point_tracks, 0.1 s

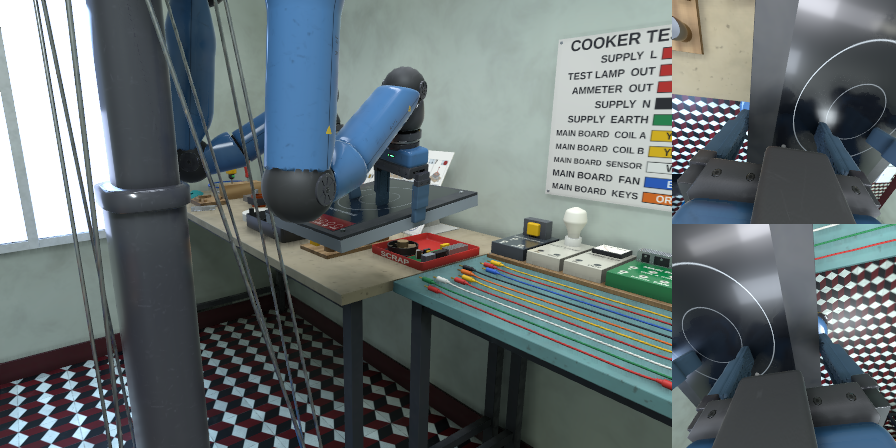R 124 -34 911, 2 91 42, 57 33 -75, 94. L 13 -71 1072, 20 97 17, 54 4 -84, 94. Base. Camera 412, -2 -97 -24
0: (400.8, 145.5, 0.860)
1: (379.8, 197.0, 0.953)
2: (419.3, 214.9, 0.868)
10: (330.1, 139.9, 1.051)
11: (354.8, 191.5, 1.024)
12: (327.5, 192.5, 1.120)
base: (0.000, 0.000, 0.000)

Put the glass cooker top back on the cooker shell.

0: (397.1, 143.7, 0.867)
1: (376.1, 194.1, 0.962)
2: (415.0, 212.6, 0.878)
10: (332.3, 138.9, 1.044)
11: (357.9, 190.2, 1.014)
12: (330.4, 192.3, 1.110)
base: (0.001, 0.006, 0.000)
